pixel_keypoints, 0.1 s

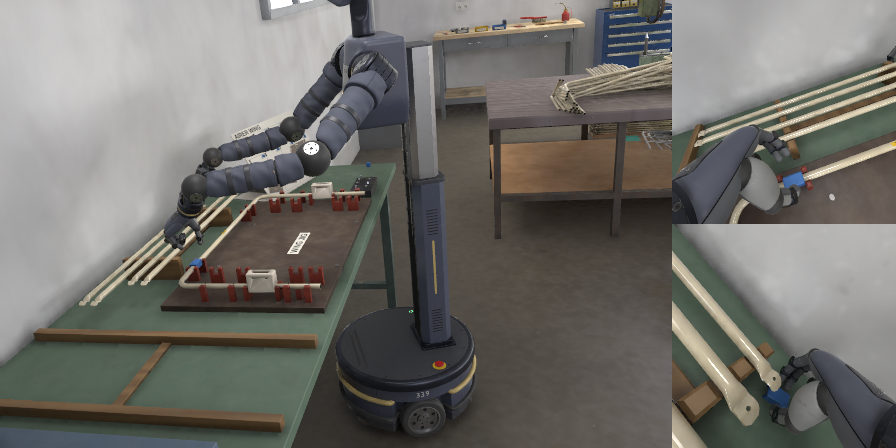R -525 -41 2222, 11 92 37, -99 13 -3, 29, tips 15 25 124, 24 70 125, 6 67 126, -10 40 66, -21 39 59. L -413 52 1696, 24 72 65, 97 -14 -20, 42, tips 15 -18 124, 23 -75 125, 7 -75 125, -10 -40 66, -22 -39 60. Base. Camera 1562, -11 -92 -37

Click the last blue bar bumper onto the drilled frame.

R353439502364484502354486502t500504500i500496500m500494499r500500500l500500500 L336480500365524499343528500t500500500m500500500r500500500l500500500 B500500500
